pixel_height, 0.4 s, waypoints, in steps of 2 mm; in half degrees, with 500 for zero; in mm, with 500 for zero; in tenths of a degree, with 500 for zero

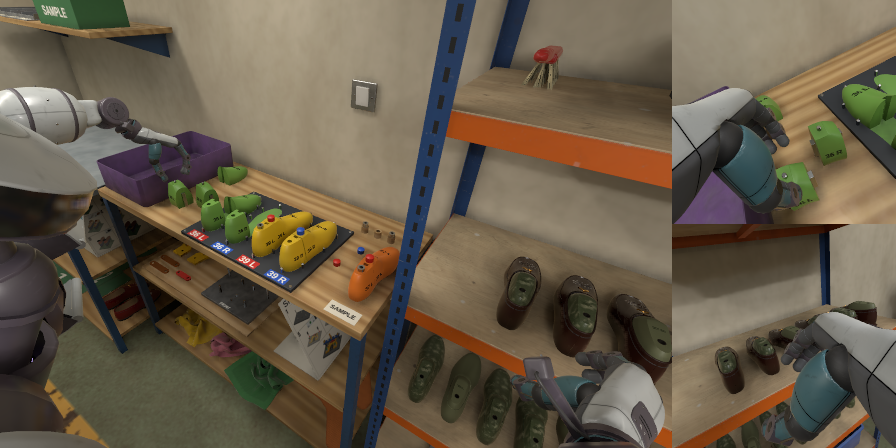R 324 431 274, 2 72 70, 97 -19 17, 80, tips 21 8 153, 30 108 155, 6 108 154. L -532 540 1066, 17 98 -13, -61 0 -79, 55, tips 21 -21 153, 30 -95 154, 6 -96 155. Base. Camera 1514, 2 57 82, 100 -4 0

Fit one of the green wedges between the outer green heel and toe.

R557375541500500500501t500500500i500500500m500500500 L174173485500500501512t500506500i500493500m500494500 B500500500
